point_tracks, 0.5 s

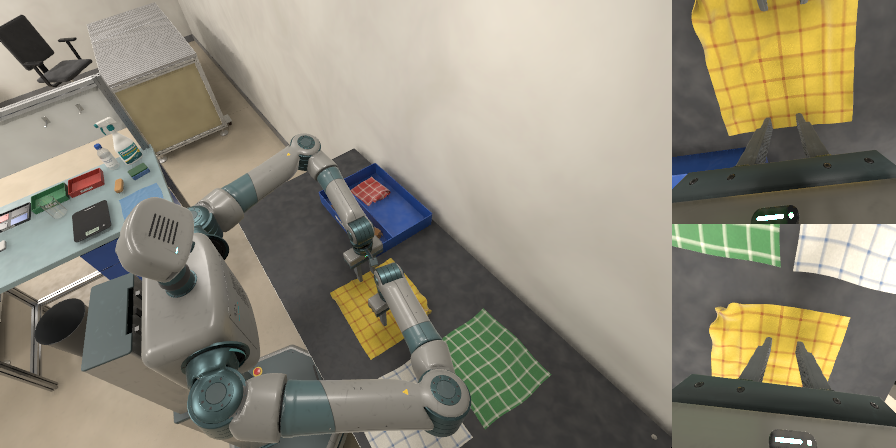R 181 309 1151, 13 63 77, -85 47 -23, 45. L 111 183 1264, 13 63 77, -85 47 -23, 45. Base. Camera 1150, -13 -63 -77
0: (389.0, 299.6, 1.058)
1: (397.3, 310.9, 1.158)
2: (381.5, 321.2, 1.143)
10: (362.8, 254.7, 1.172)
11: (357.8, 277.4, 1.257)
12: (372.6, 268.6, 1.272)
base: (0.000, 0.000, 0.000)

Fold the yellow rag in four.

0: (392.2, 298.9, 1.063)
1: (400.4, 310.1, 1.163)
2: (384.6, 320.4, 1.148)
10: (361.0, 256.9, 1.173)
11: (356.2, 279.4, 1.258)
12: (370.9, 270.5, 1.273)
